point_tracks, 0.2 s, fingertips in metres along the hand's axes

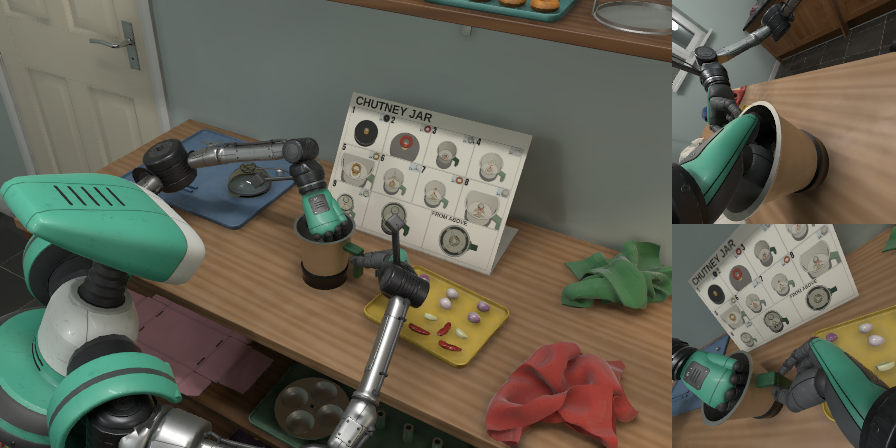R 53 67 1250, -68 -2 73, 72 -15 67, 9, tips 15 30 124, 16 63 125, 6 45 63, -10 43 56, -22 42 51. L -24 65 1325, 15 78 61, -31 -55 78, 16, tips 15 -25 124, 15 -68 125, 7 -45 63, -10 -43 56, -22 -41 51. Base. Camera 878, 0 -81 -58
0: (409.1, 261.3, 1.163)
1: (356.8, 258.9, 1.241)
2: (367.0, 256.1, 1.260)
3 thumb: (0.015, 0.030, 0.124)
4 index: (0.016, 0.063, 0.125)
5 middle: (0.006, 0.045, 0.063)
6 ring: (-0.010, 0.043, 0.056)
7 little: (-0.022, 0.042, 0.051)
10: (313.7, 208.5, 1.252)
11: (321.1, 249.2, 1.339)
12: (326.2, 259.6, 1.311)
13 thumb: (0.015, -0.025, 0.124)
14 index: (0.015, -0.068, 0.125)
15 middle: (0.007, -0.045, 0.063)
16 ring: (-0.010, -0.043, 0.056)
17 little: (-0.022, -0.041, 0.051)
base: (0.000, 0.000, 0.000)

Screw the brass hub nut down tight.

0: (409.4, 261.4, 1.163)
1: (358.6, 258.5, 1.244)
2: (365.7, 256.6, 1.257)
3 thumb: (0.019, 0.042, 0.120)
4 index: (0.017, 0.051, 0.121)
6 ring: (-0.010, 0.044, 0.056)
10: (313.7, 207.7, 1.255)
11: (323.5, 251.5, 1.334)
12: (324.3, 257.9, 1.316)
13 thumb: (0.015, -0.045, 0.118)
14 index: (0.018, -0.049, 0.119)
16 ring: (-0.010, -0.043, 0.055)
17 little: (-0.021, -0.041, 0.051)
